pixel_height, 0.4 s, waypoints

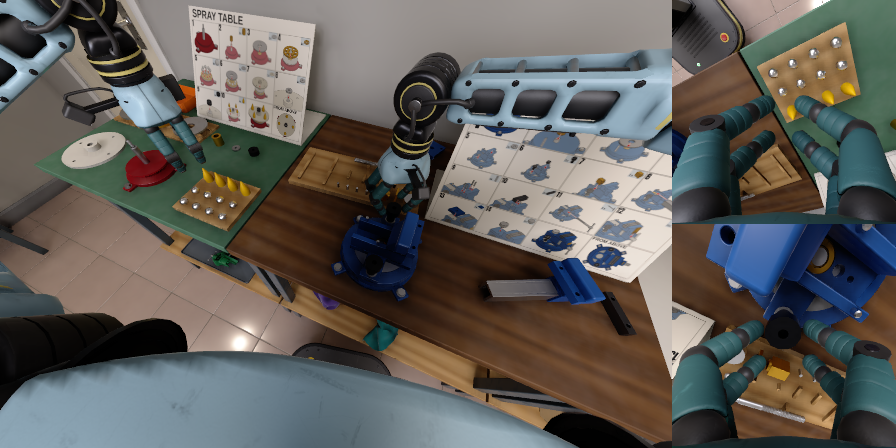R 118 363 300, 1 100 0, -99 1 -12, 33, tips 18 -25 131, 19 24 131, -19 26 131, -19 -26 131. L -277 275 335, 0 100 0, -66 0 75, 16, tips 19 17 131, 19 -16 131, -19 -16 131, -19 16 131. Base. Camera 456, 0 83 56, 100 0 0

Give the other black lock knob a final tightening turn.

R385204093500407500499t500501500i500500500m500499500r500500500 L185156181t500499500i500500500m500500500r500500500 B500500500
